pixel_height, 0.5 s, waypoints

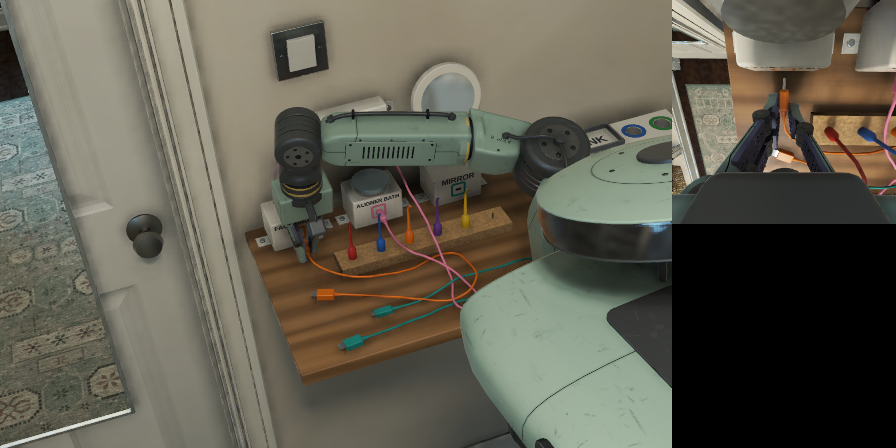R -137 968 1145, -7 98 21, 95 0 31, 11. Base. Camera 1012, -6 63 78, 100 9 0

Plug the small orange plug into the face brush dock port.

R305243043500500500489 B500500500
